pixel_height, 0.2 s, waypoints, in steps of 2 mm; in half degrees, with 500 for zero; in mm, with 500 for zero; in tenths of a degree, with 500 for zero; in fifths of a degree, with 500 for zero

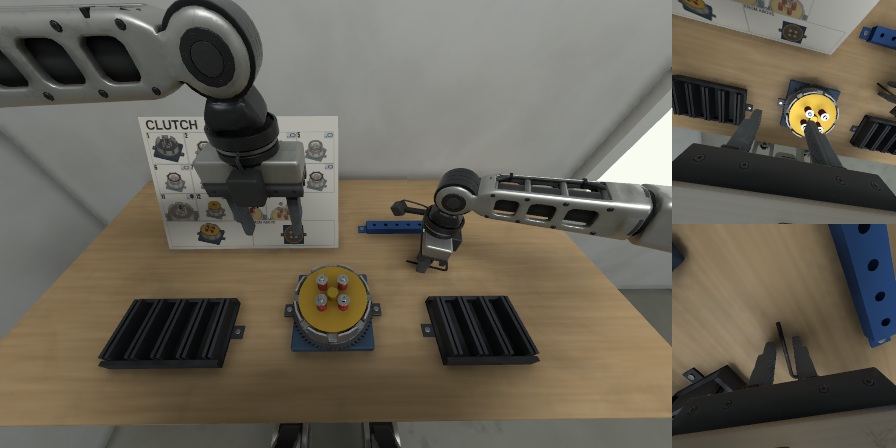R 201 443 291, 0 100 0, 29 0 96, 24. L -93 245 225, 0 100 0, 100 0 0, 60. Base. Head 0 47. Camera 1306, 0 73 68, 100 0 0

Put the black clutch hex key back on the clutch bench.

R421260433500500500500 L272224531 B500500500 E502499
